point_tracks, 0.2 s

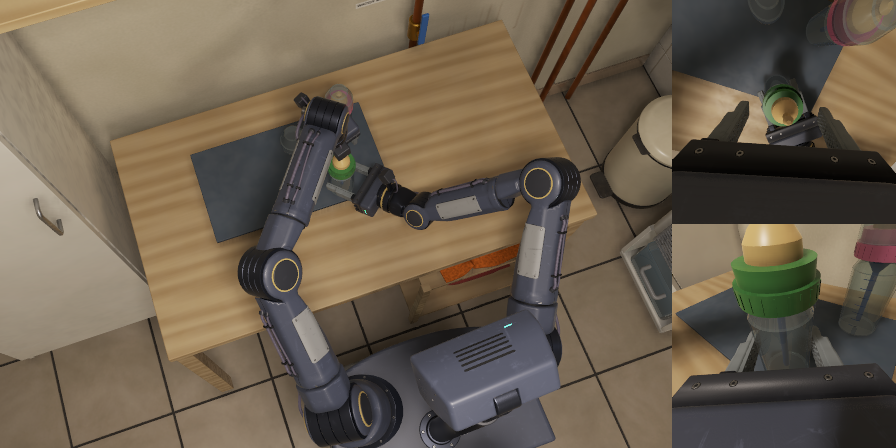R 8 -113 1728, -83 -38 42, 51 -82 27, 59. L -1 -157 1606, 7 19 98, 81 -59 6, 84. Base. Camera 1659, -1 -33 -95
0: (382.0, 193.0, 1.678)
1: (329.8, 188.2, 1.717)
2: (346.8, 161.4, 1.738)
10: (330.0, 133.7, 1.488)
11: (353.7, 137.0, 1.609)
12: (315.0, 164.8, 1.603)
base: (0.000, 0.000, 0.000)

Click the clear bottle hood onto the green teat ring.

0: (382.1, 193.0, 1.677)
1: (331.0, 186.4, 1.718)
2: (345.8, 163.0, 1.737)
10: (320.4, 136.0, 1.482)
11: (338.4, 127.9, 1.604)
12: (315.6, 169.8, 1.598)
